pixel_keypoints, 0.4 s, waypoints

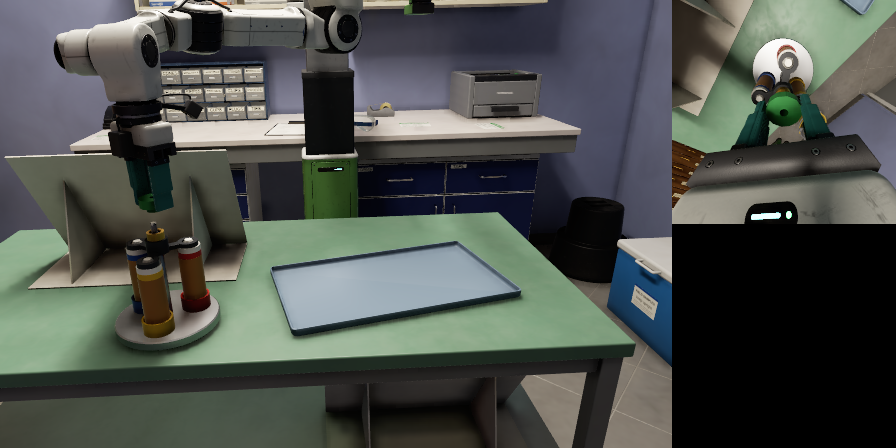R -292 -40 784, 3 93 36, 79 20 -58, 45. Base. Camera 470, -2 -93 -36

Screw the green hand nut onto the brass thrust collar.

R304361503307467499326477507
